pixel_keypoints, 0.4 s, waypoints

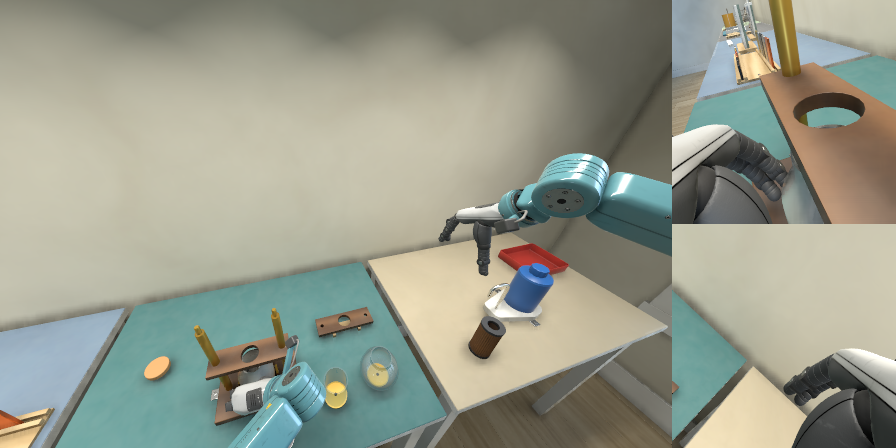R 279 61 495, 0 85 53, -27 -51 82, 96, tips 15 -12 123, 21 106 124, 4 106 125. L -197 404 550, -17 49 86, 94 -19 29, 54, tips 14 -12 124, 21 -81 125, 4 -80 125. Base. Camera 685, 0 -85 -53

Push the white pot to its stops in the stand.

R630484508631577522597534494t500509501i500492501m500487500 L404769440433744452397762451t502502500i500498500m500497500
